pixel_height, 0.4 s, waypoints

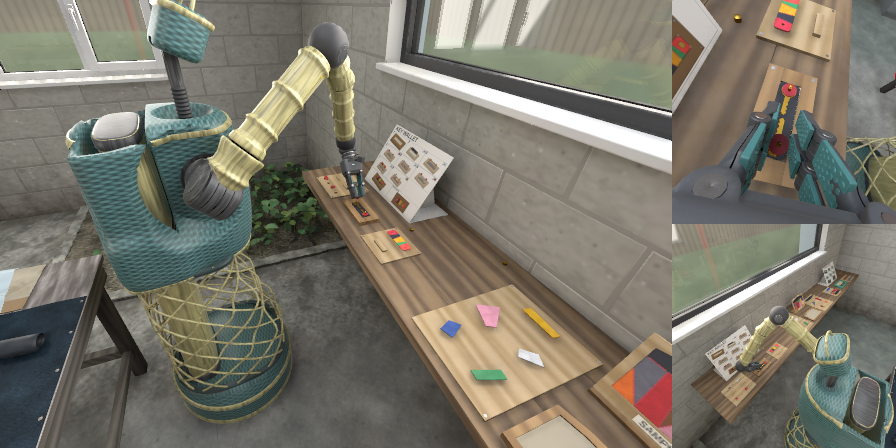R 99 656 1175, 23 77 -60, -93 0 -36, 22. Base. Camera 733, 1 57 82, 100 -1 0

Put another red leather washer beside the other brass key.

R357195061500500500496 B500500500
